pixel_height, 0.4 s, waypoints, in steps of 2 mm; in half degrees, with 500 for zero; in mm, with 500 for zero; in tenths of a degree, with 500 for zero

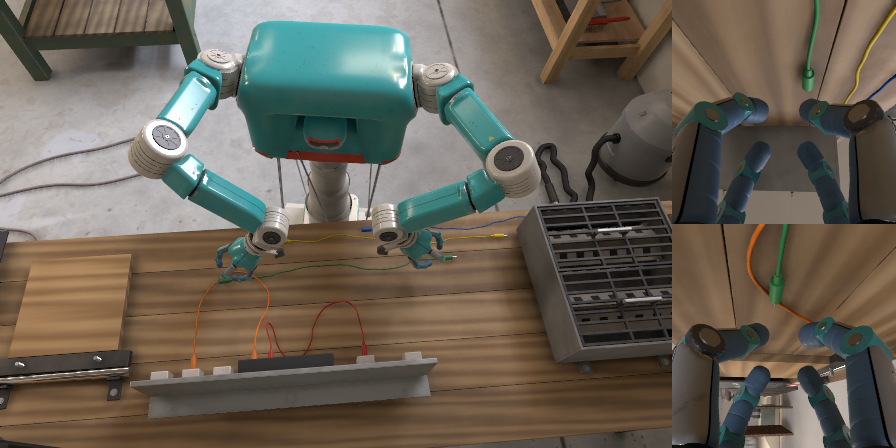R -259 1097 469, -61 78 -17, -34 -45 -83, 33, tips 0 -23 123, 23 0 123, 0 24 123, -24 0 123. L 262 1094 515, 64 77 0, -56 47 69, 33, tips 0 23 123, 23 0 123, 0 -23 123, -23 0 123. Base. Camera 2015, 1 88 48, 100 -1 0

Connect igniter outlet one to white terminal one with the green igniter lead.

R228267449501520501501t500500500i500500500m500500500r500500500 L444251451500484500501t500500499i500500500m500500500r500500500 B500500500
